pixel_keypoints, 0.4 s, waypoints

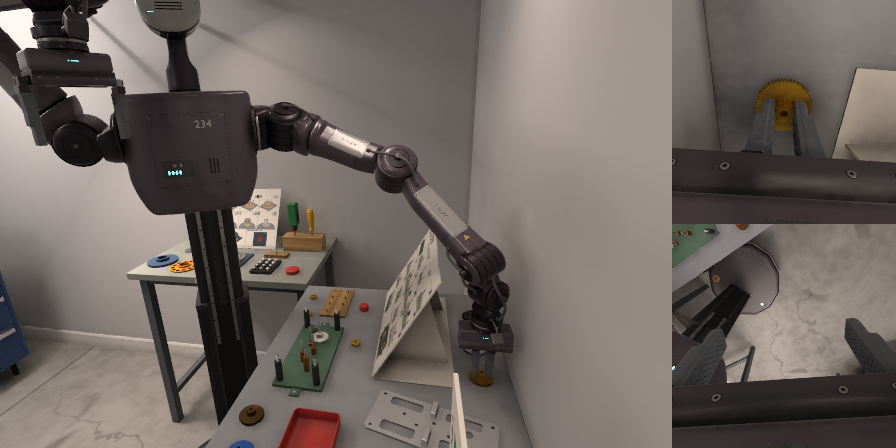R -405 -145 587, 5 95 30, -60 27 -75, 110. L 340 344 849, 5 95 30, -97 -2 23, 16. Base. Camera 622, -5 -95 -30

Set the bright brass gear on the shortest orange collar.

R230244500292361500202370500 L648635483639703483649704487 B500500500
